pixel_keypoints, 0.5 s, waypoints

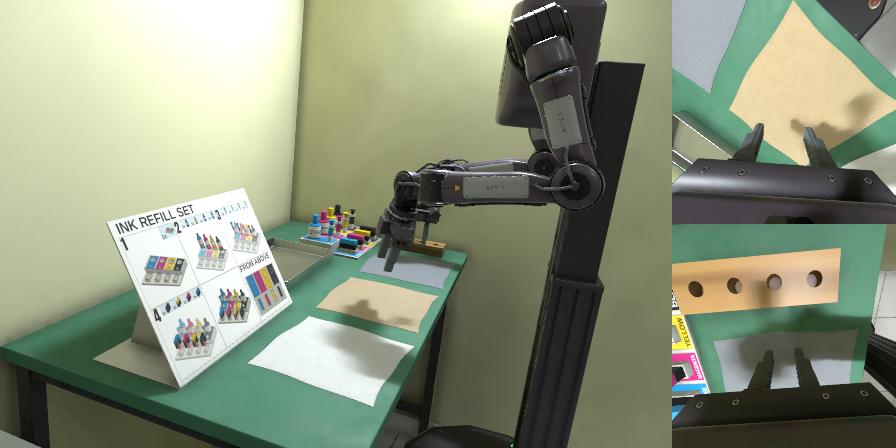R 268 57 1657, -9 96 25, 93 17 -33, 28. L 124 91 1270, -25 87 42, 17 46 -87, 55. Base. Camera 499, 9 -97 -25

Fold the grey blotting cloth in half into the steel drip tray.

R585471501 L564492614570559616548545596 B500500500
